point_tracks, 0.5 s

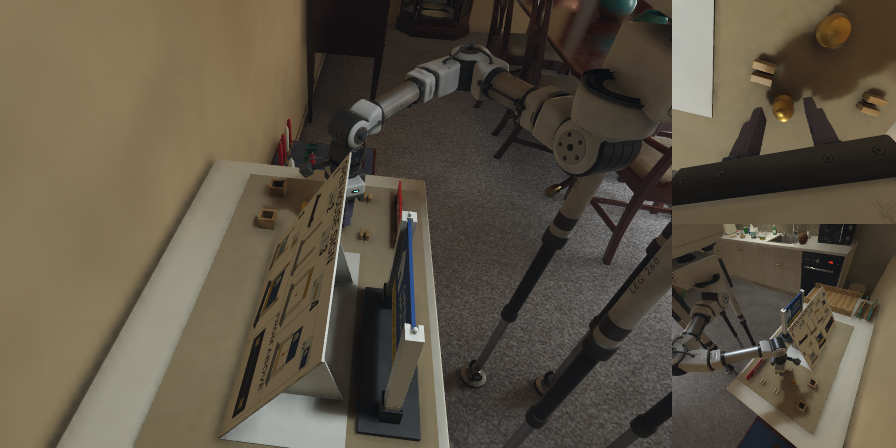R 12 -25 992, -6 74 67, -40 -63 66, 46. Base. Camera 698, 5 -74 -67
0: (343.7, 170.3, 0.911)
1: (346.1, 221.3, 0.970)
2: (334.5, 203.9, 1.014)
base: (0.000, 0.000, 0.000)

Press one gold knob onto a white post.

0: (343.3, 178.4, 0.925)
1: (345.6, 228.1, 0.984)
2: (334.2, 210.6, 1.028)
